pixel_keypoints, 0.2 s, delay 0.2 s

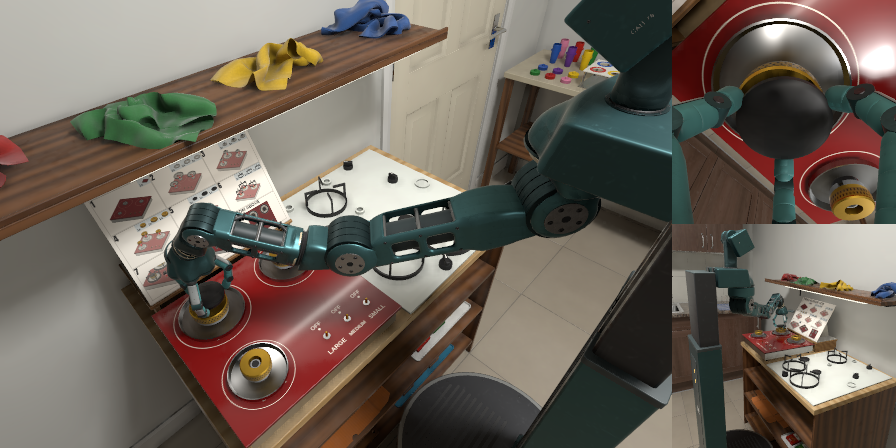R -287 156 888, 6 73 68, 93 21 -30, 72, tips 0 -44 152, 39 22 152, -38 22 152. Base. Camera 834, -6 -74 -67

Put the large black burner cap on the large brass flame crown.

R355551503356598499385613504t500510498i487493497m513493497 B500500500
